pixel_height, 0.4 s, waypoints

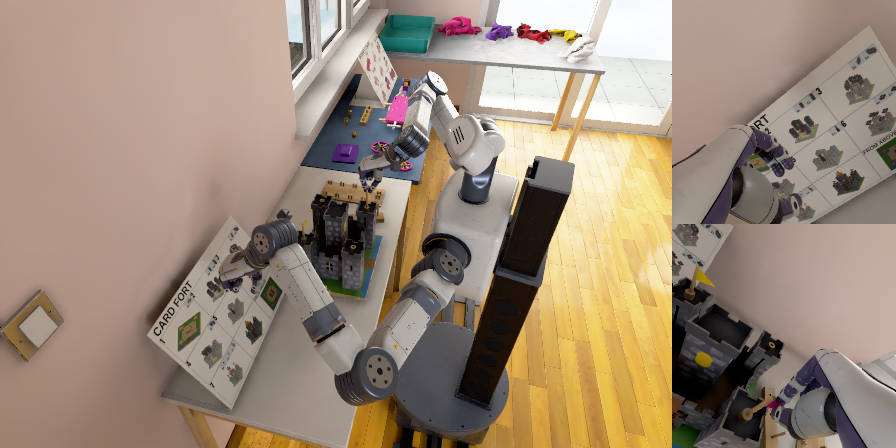R 85 823 1119, -8 100 4, -93 -9 36, 0, tips 15 40 124, 16 52 126, 7 45 65, -10 42 57, -22 41 52. L -231 788 687, 0 100 0, 96 0 -26, 27, tips 15 -26 124, 24 -68 125, 7 -68 125, -10 -40 66, -22 -39 59. Base. Camera 1060, -1 65 76, 100 2 0

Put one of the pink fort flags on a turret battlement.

R367190228500500500500t500502499i500498499m500500500r500500500l500500500 L244286272500500500499t500500500i500501500m500501500r500499499l501500499 B500500500
